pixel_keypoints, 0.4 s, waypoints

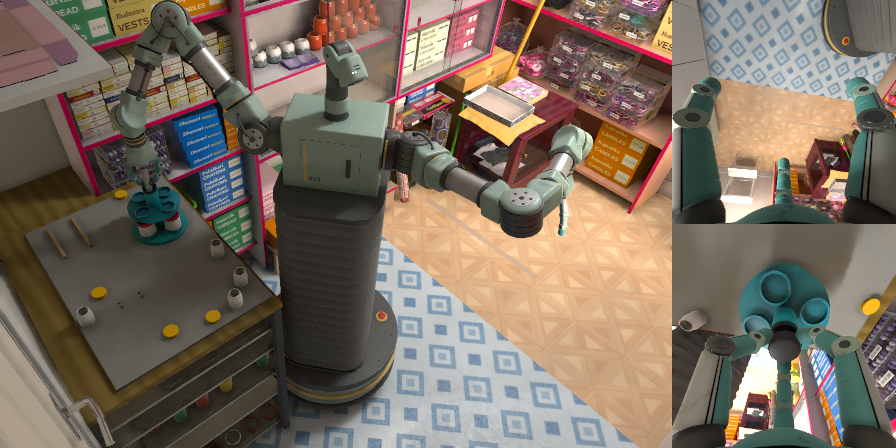R -572 -126 1629, -3 71 70, -36 -66 66, 31, tips 0 -22 146, 20 12 146, -21 12 146. L 588 -35 1517, -3 71 70, -98 -14 11, 142, tips 0 82 147, 71 -41 147, -71 -41 147. Base. Camera 1270, 3 -71 -70

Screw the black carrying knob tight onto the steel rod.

R303389500318444502306430498t500495500i504502500m496502500 L718431500676474500734486500 B500501500
